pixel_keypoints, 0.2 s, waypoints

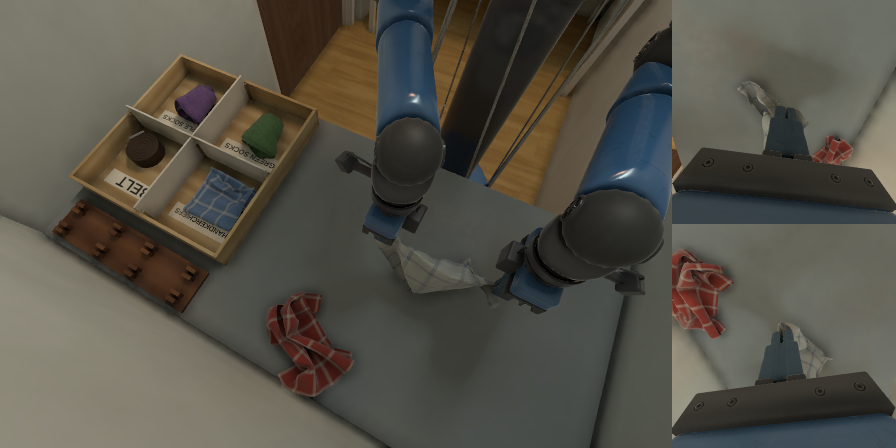R 83 17 576, 1 44 90, 49 -78 38, 2. L 264 102 524, 0 44 90, -49 78 -38, 2. Base. Camera 731, -4 -37 -93

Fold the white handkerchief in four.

R565430469550498473555487471 L729531463678586469682572467
